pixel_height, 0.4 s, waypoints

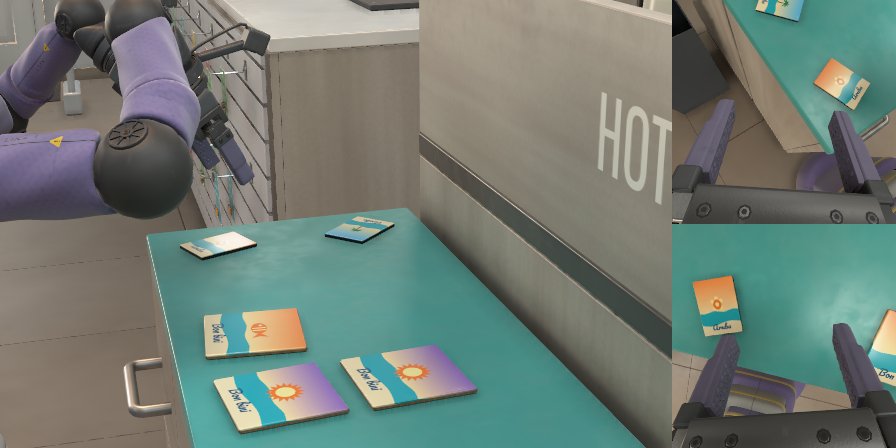R -128 312 1122, 40 88 26, 55 0 -83, 68. L -202 297 1347, 73 60 -32, -41 2 -91, 68. Camera 442, -1 32 95, 100 3 0

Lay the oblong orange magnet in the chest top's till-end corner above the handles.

done
